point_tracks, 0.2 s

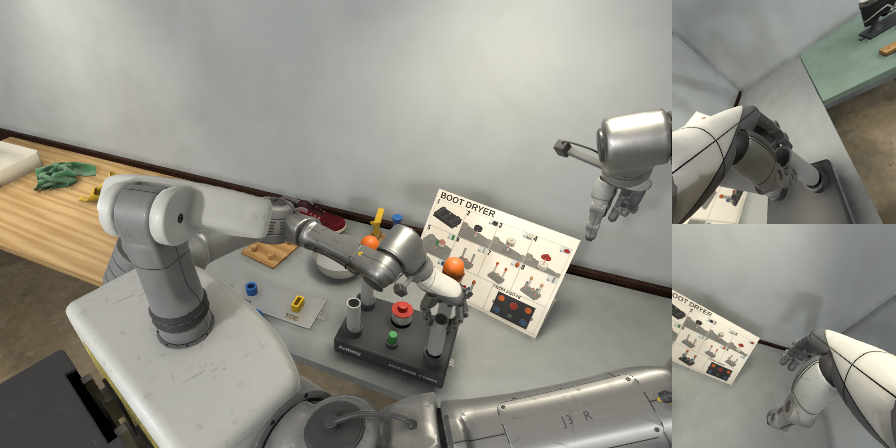R 483 -4 784, 2 80 60, 74 -41 53, 69, tips 12 8 134, 26 93 135, 7 94 135, -11 43 71. L 244 230 998, 1 80 60, -99 -8 13, 28, tips 15 -29 134, 26 -72 135, 8 -74 135, -11 -47 60. Base. Camera 993, -1 -80 -60
0: (623.8, 163.2, 0.711)
1: (587.7, 231.2, 0.760)
2: (608.1, 211.2, 0.807)
3: (0.012, 0.008, 0.134)
4: (0.026, 0.093, 0.135)
5: (0.007, 0.094, 0.135)
6: (-0.011, 0.043, 0.071)
10: (446.7, 284.6, 0.926)
11: (428.8, 320.0, 1.001)
12: (449.6, 322.3, 0.995)
13: (0.015, -0.029, 0.134)
14: (0.026, -0.072, 0.135)
15: (0.008, -0.074, 0.135)
16: (-0.011, -0.047, 0.060)
base: (0.000, 0.000, 0.000)

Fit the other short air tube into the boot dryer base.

0: (623.8, 163.3, 0.712)
1: (587.8, 231.3, 0.760)
2: (608.3, 211.3, 0.807)
4: (0.026, 0.094, 0.135)
5: (0.007, 0.093, 0.135)
10: (446.4, 284.5, 0.927)
11: (431.7, 320.2, 1.001)
12: (446.2, 321.8, 0.997)
13: (0.016, -0.052, 0.127)
14: (0.024, -0.062, 0.132)
15: (0.007, -0.062, 0.131)
16: (-0.011, -0.046, 0.061)
